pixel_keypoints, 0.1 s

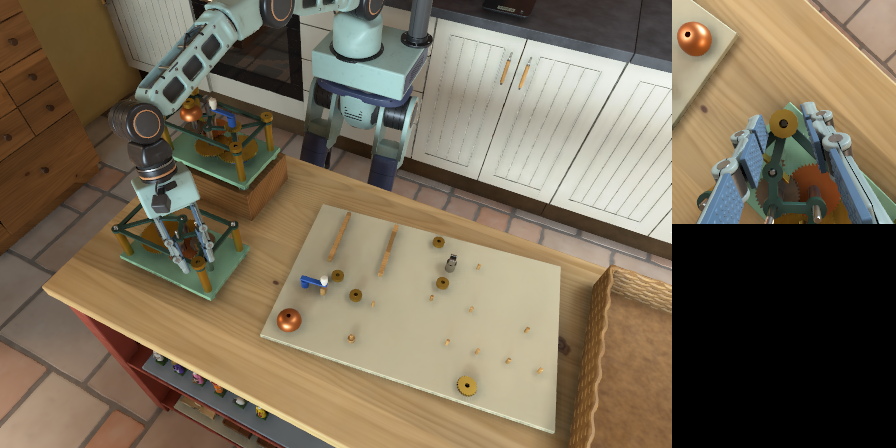R -276 63 902, 17 82 55, -84 41 -35, 38. Base. Camera 1703, 1 -63 -77

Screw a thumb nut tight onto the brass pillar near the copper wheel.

R337470501373537501345556501 B500500500
